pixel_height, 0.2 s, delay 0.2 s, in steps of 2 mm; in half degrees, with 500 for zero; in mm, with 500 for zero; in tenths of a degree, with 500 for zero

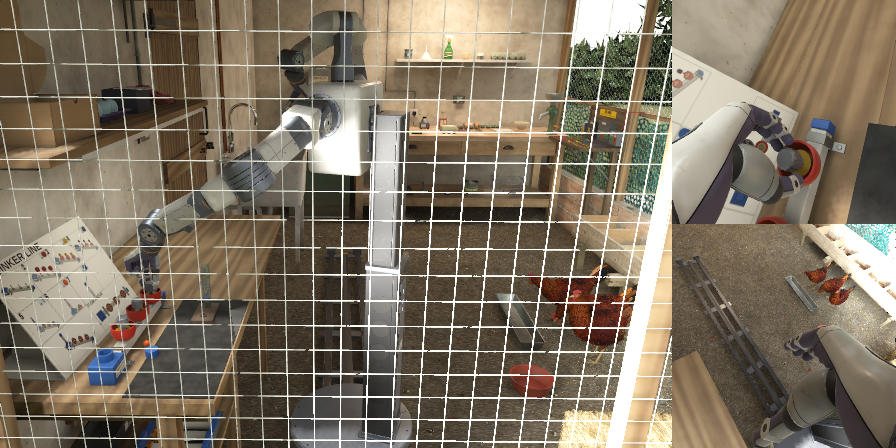R -140 221 2012, -34 92 19, 82 18 55, 96, tips 15 -12 123, 21 106 124, 4 106 125, -13 107 122, -28 104 102. L -519 622 1372, 0 100 -1, 71 -1 -70, 35, tips 15 -21 125, 24 -72 125, 6 -72 125, -10 -40 66, -21 -39 59. Base. Camera 1571, 0 31 95, 100 -1 0

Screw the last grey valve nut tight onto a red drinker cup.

R297113675 L149282475501457501500t500500500i500500500m500500500l500500500 B500500500
